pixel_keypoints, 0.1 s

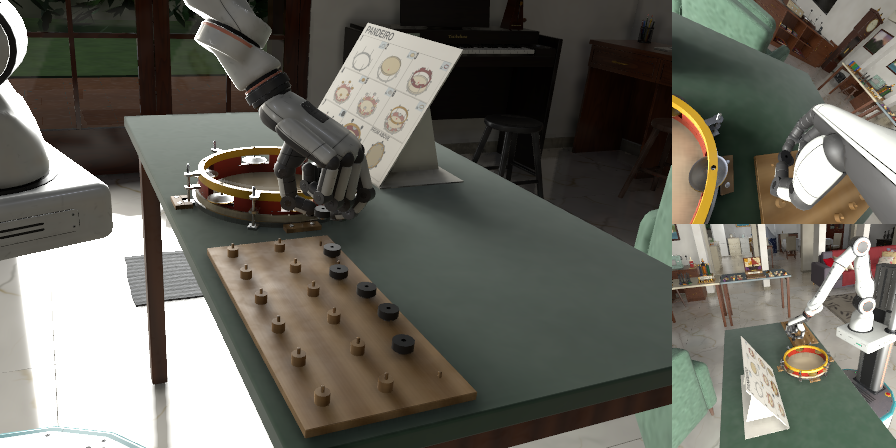R -21 -6 993, -6 92 38, 96 15 -22, 7, tips 25 46 154, 25 86 156, 9 61 94, -14 58 84, -30 58 76. Base. Camera 426, 6 -92 -38

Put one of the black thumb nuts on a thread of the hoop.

R495334504484451503497454505t500508497i501492497m500501496r499501496l500501497 B500500500
